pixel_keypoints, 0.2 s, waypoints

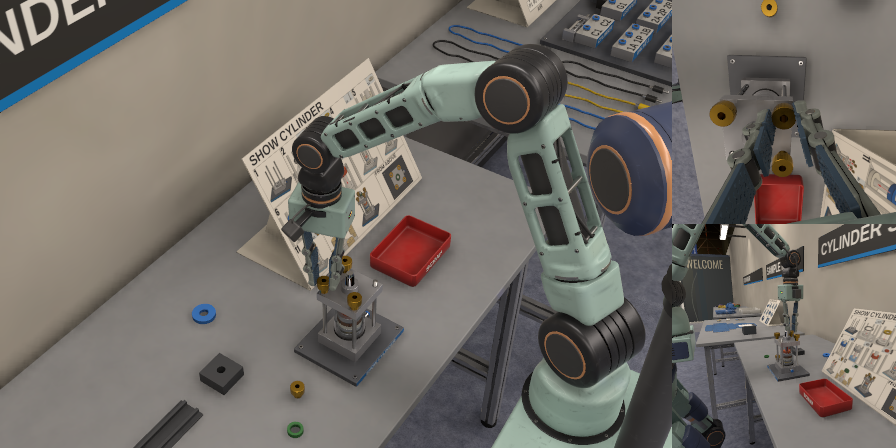R -21 88 1539, 1 74 67, -95 -21 24, 24. Camera 1289, -1 -74 -67

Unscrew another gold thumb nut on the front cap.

R486497500497573505477576495
